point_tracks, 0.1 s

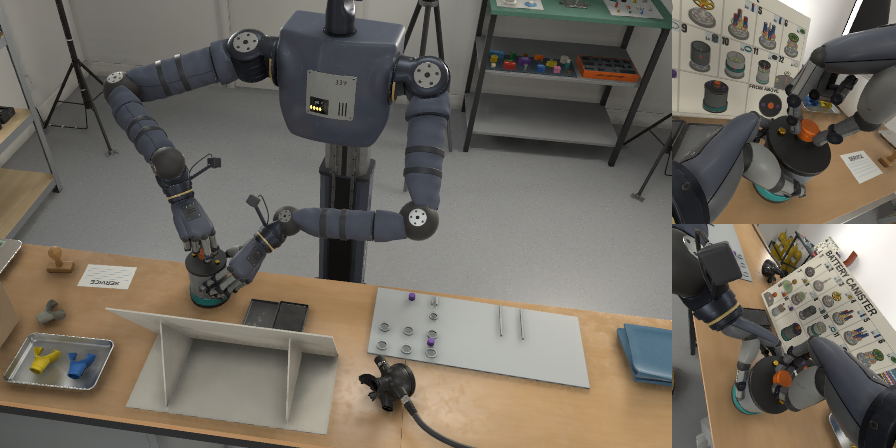R -302 64 1384, -2 75 66, 58 55 -60, 17, tips 16 30 123, 23 60 125, 4 64 125, -10 42 58, -21 41 53. L -299 116 1425, -85 33 41, 10 -66 74, 87, tips 15 4 125, 21 -102 126, 5 -95 125, -12 -95 121, -28 -96 107. Base. Camera 1112, 3 -75 -66
0: (198.4, 211.1, 1.305)
1: (201.4, 246.1, 1.396)
2: (208.5, 255.2, 1.373)
3: (0.016, 0.030, 0.123)
4: (0.023, 0.060, 0.125)
5: (0.004, 0.064, 0.125)
6: (-0.010, 0.042, 0.058)
7: (-0.021, 0.041, 0.053)
10: (249.8, 256.1, 1.376)
11: (215.6, 255.9, 1.465)
12: (204.3, 288.2, 1.385)
13: (0.015, 0.004, 0.125)
14: (0.021, -0.102, 0.126)
15: (0.005, -0.095, 0.125)
16: (-0.012, -0.095, 0.121)
17: (-0.028, -0.096, 0.107)
base: (0.000, 0.000, 0.000)

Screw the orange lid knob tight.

0: (197.0, 211.2, 1.304)
1: (201.6, 247.9, 1.390)
2: (205.6, 253.5, 1.376)
3: (0.017, 0.061, 0.110)
4: (0.021, 0.044, 0.118)
5: (0.005, 0.046, 0.116)
6: (-0.010, 0.042, 0.056)
7: (-0.021, 0.041, 0.051)
10: (250.3, 256.4, 1.378)
11: (215.4, 258.7, 1.461)
12: (205.7, 286.2, 1.392)
13: (0.015, -0.035, 0.124)
14: (0.020, -0.084, 0.129)
15: (0.004, -0.084, 0.125)
base: (0.000, 0.000, -0.001)
